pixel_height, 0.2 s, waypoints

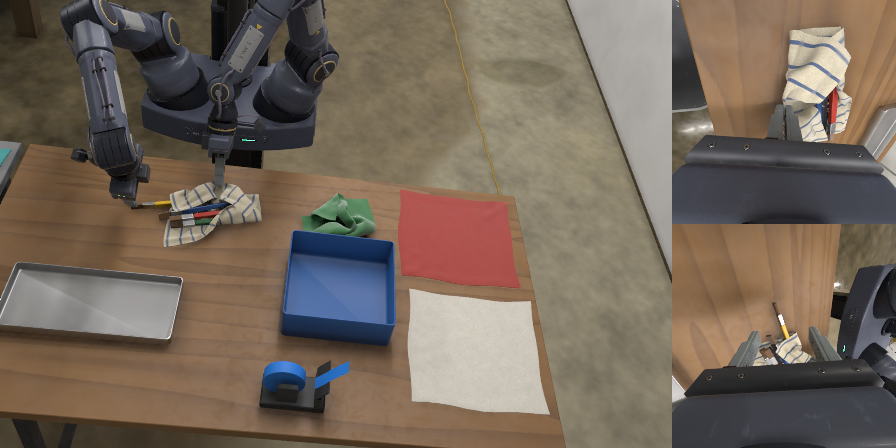R -304 1134 1129, 2 88 47, 2 -47 88, 70. L -134 1213 1253, -1 92 -39, -3 -39 -92, 2. Base. Camera 1248, 9 73 68, 99 -12 0

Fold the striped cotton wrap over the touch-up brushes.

R134185114 L219179031509500500501 B500500500
